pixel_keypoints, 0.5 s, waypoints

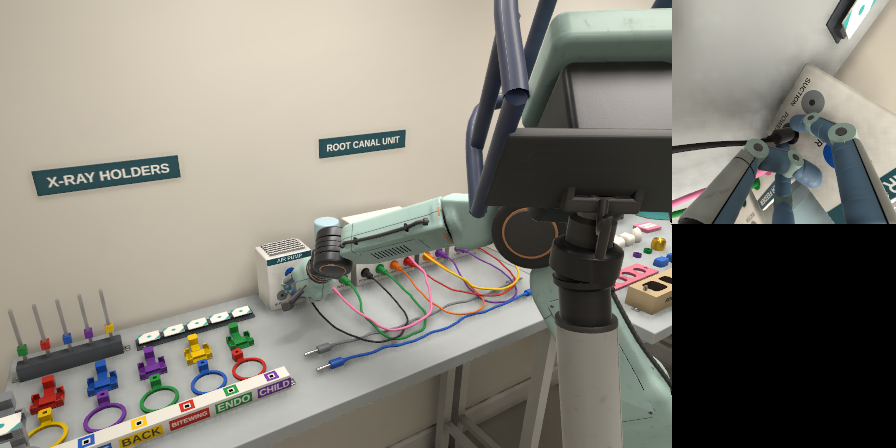R -77 159 1031, -29 43 85, -33 -88 33, 29, tips 0 28 102, 19 5 145, -17 8 144. Base. Camera 553, -2 -93 -36

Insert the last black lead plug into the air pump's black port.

R493560468478609460466577459t500501500i505501499m496498500 B500500499
